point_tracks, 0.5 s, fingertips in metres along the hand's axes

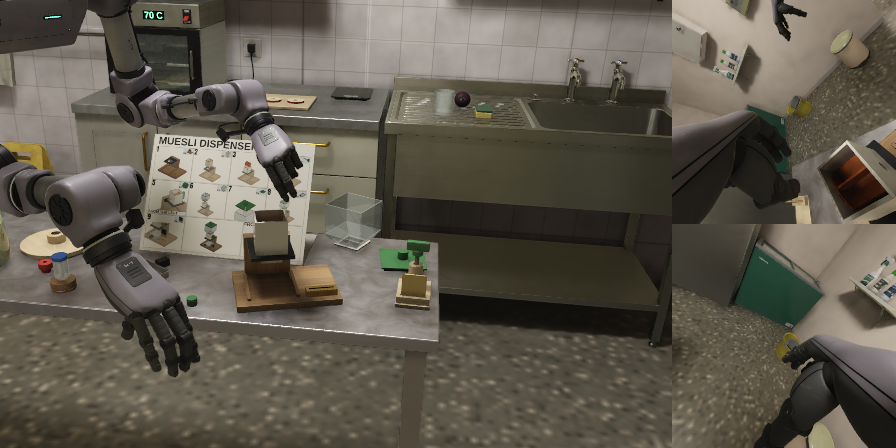R -250 169 942, -3 92 39, 85 22 -47, 96, tips 15 -12 123, 26 105 124, 5 106 125, -16 106 122, -40 102 103. L -106 -70 1426, 41 83 39, -23 -32 92, 32, tips 15 -24 124, 23 -70 125, 5 -71 125, -11 -40 66, -27 -38 60. Base. Camera 756, 3 -92 -39
0: (149.4, 267.2, 0.896)
1: (127.0, 331.6, 0.970)
2: (187.5, 357.1, 0.915)
3 thumb: (0.015, -0.012, 0.123)
4 index: (0.026, 0.105, 0.124)
5 middle: (0.005, 0.106, 0.125)
6 ring: (-0.016, 0.106, 0.122)
7 little: (-0.040, 0.102, 0.103)
10: (259.7, 140.3, 1.380)
11: (283.1, 186.6, 1.450)
12: (287.2, 193.2, 1.402)
13 thumb: (0.015, -0.024, 0.124)
14 index: (0.023, -0.070, 0.125)
15 middle: (0.005, -0.071, 0.125)
16 ring: (-0.011, -0.040, 0.066)
17 little: (-0.027, -0.038, 0.060)
base: (0.000, 0.000, 0.000)

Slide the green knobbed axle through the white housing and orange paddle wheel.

0: (149.4, 267.3, 0.896)
1: (127.1, 331.6, 0.970)
2: (187.5, 357.1, 0.915)
10: (259.6, 140.3, 1.380)
11: (283.1, 186.6, 1.450)
12: (287.1, 193.3, 1.402)
13 thumb: (0.015, -0.024, 0.125)
14 index: (0.022, -0.071, 0.125)
17 little: (-0.027, -0.038, 0.059)
base: (-0.008, 0.023, -0.027)
